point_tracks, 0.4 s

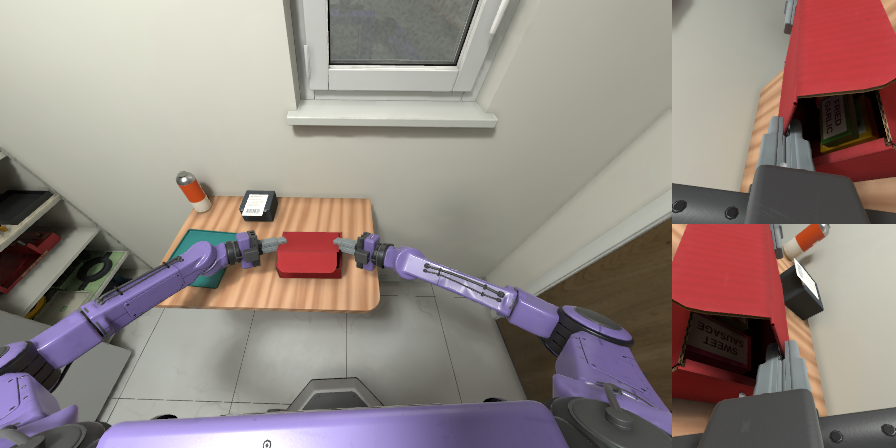R 8 59 695, -85 -20 48, 0 -93 -38, 4. L -165 57 698, 87 -17 46, -2 93 37, 4. Base. Camera 675, 0 -64 -77
0: (374.6, 252.5, 0.637)
1: (337.6, 245.8, 0.699)
2: (337.7, 238.9, 0.690)
10: (239.2, 250.4, 0.642)
11: (281.3, 245.1, 0.702)
12: (280.7, 238.1, 0.693)
base: (0.000, 0.000, 0.000)

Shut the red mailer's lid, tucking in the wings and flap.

0: (373.9, 255.2, 0.640)
1: (337.2, 246.7, 0.701)
2: (337.3, 240.9, 0.693)
10: (239.9, 252.4, 0.645)
11: (281.8, 245.7, 0.703)
12: (281.2, 239.9, 0.695)
